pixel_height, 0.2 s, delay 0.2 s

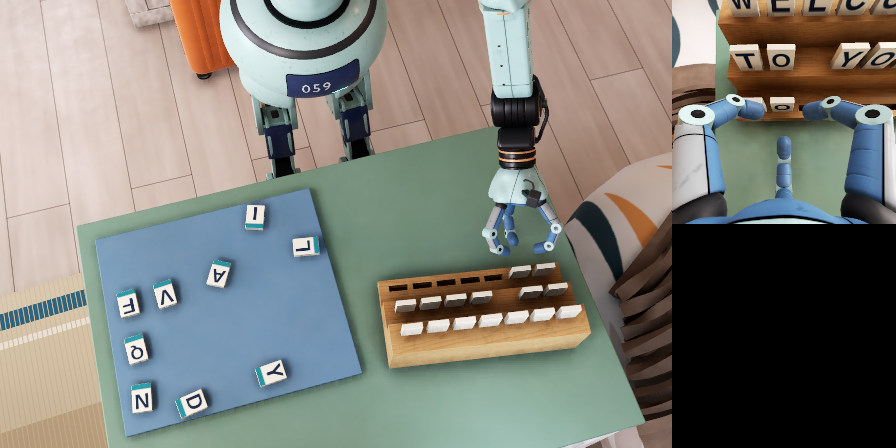R 311 1226 496, 8 64 -76, -89 39 24, 46, tips 0 -32 133, 27 15 133, -26 15 132. Base. Camera 1291, 0 91 41, 100 0 0

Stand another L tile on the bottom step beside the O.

R471244073532525469500t500501499i500500500m499501500 B500500500
